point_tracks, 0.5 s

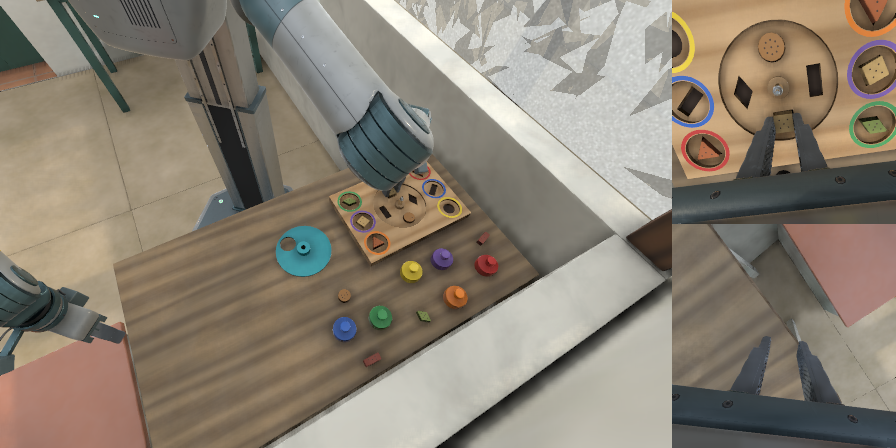R -476 227 666, -3 50 87, -96 -26 11, 38. L 163 -102 947, -3 50 87, -89 38 -25, 26. Base. Camera 804, 3 -50 -87
0: (65.9, 318.3, 0.562)
1: (118.5, 336.2, 0.663)
2: (94.0, 327.9, 0.669)
10: (398.5, 161.7, 0.843)
11: (383.7, 191.4, 0.941)
12: (396.8, 185.8, 0.953)
base: (0.000, 0.000, 0.000)

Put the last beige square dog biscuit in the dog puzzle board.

10: (398.4, 161.6, 0.843)
11: (381.4, 192.2, 0.940)
12: (398.7, 184.8, 0.955)
base: (0.000, 0.000, -0.001)
